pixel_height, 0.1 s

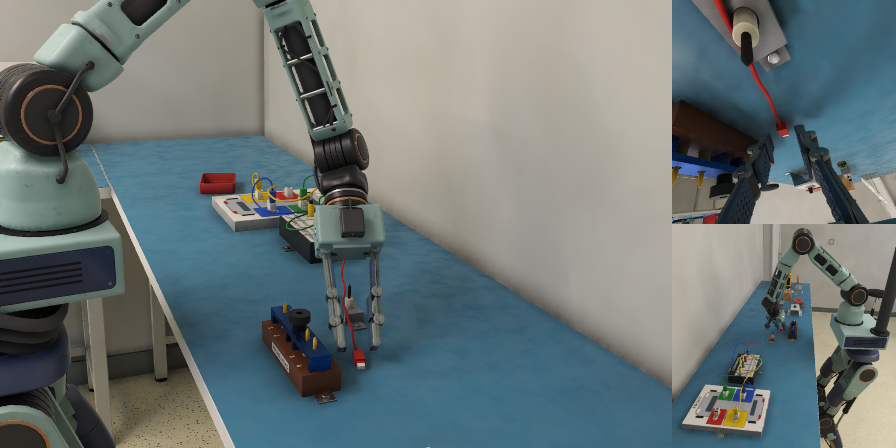R 39 444 913, 9 74 -66, 99 0 13, 33. Base. Camera 479, 1 30 95, 100 -2 0

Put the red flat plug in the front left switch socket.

R356341026500500500500 B500500500
